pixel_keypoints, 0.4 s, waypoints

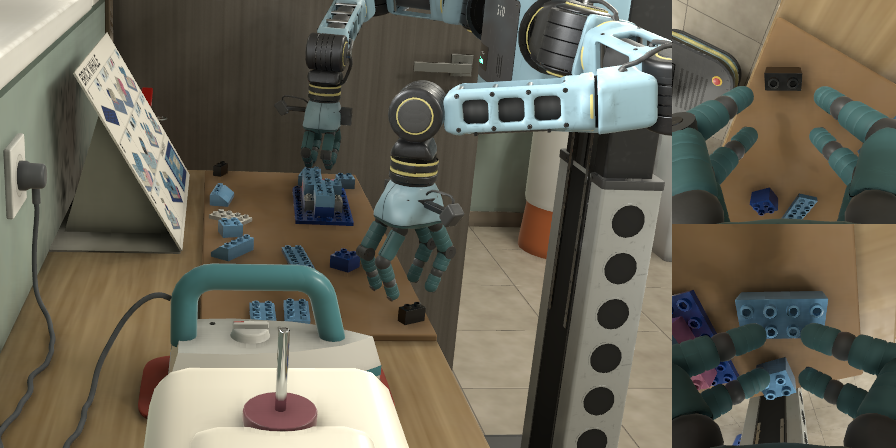R -30 -101 1806, -6 95 32, 16 -30 94, 21, tips 19 -18 109, 19 18 109, -19 18 109, -19 -18 109. L 86 73 1232, -6 95 32, -84 12 -53, 44, tips 19 30 131, 19 -30 131, -19 -30 131, -19 30 131. Base. Camera 506, 6 -95 -31

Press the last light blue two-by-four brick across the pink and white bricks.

R487333501482430502485423499t500501500i500500500m500500500r500500500 L574449500545589499587577501i500500500m500500500r500501500 B500500500
